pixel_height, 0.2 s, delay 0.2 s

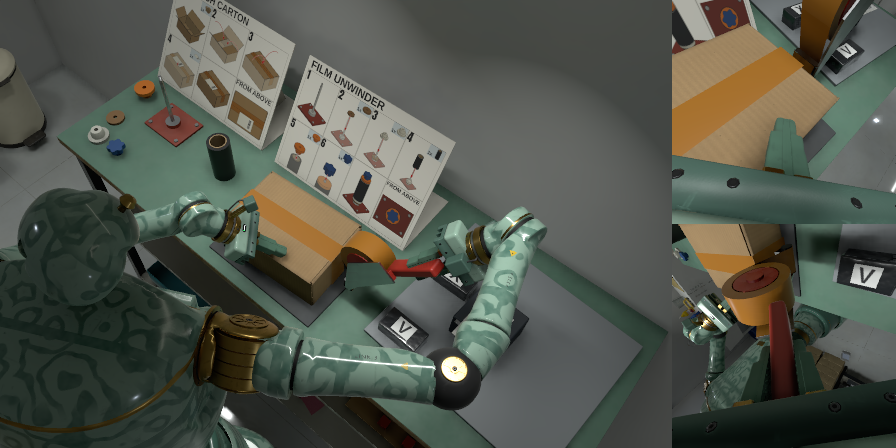R 163 1053 602, -75 66 5, 58 69 -44, 22. L -113 1184 718, 77 64 -2, -3 0 -100, 0. Base. Camera 1312, 1 83 55, 100 -1 0

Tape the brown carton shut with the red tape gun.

R418267260501500501478 L279251123500500501500 B500500500
